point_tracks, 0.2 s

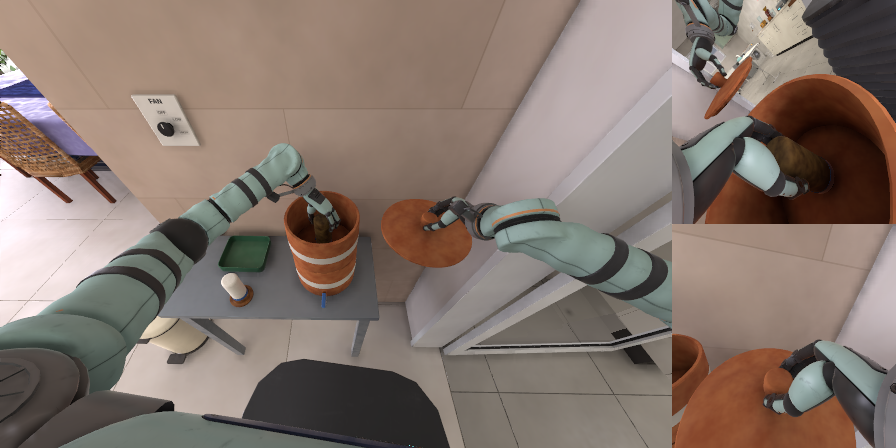R 216 -7 516, -51 35 78, 43 -68 59, 27, tips 13 19 105, 18 60 106, 3 58 106. L -38 3 650, 1 66 75, -91 -31 28, 45, tips 12 -9 105, 18 -67 106, 3 -66 106. Base. Head 7 47. Camera 758, -1 -65 -76
0: (482.3, 196.6, 0.421)
1: (426.8, 227.0, 0.502)
2: (430.7, 213.1, 0.530)
3: (0.013, 0.019, 0.105)
4: (0.018, 0.060, 0.106)
5: (0.003, 0.058, 0.106)
10: (319.3, 192.4, 0.560)
11: (311.9, 220.4, 0.659)
12: (331.9, 227.5, 0.641)
13: (0.012, -0.009, 0.105)
14: (0.018, -0.067, 0.106)
15: (0.003, -0.066, 0.106)
base: (0.000, 0.000, 0.000)
head: (0.122, 0.821)

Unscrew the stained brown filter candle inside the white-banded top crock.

0: (483.2, 195.9, 0.419)
1: (428.0, 224.2, 0.504)
2: (430.6, 214.6, 0.523)
3: (0.016, 0.042, 0.098)
4: (0.017, 0.047, 0.102)
5: (0.004, 0.048, 0.102)
10: (319.3, 192.7, 0.560)
11: (313.3, 223.8, 0.651)
12: (329.7, 224.6, 0.649)
13: (0.015, -0.041, 0.097)
14: (0.018, -0.048, 0.101)
15: (0.004, -0.055, 0.102)
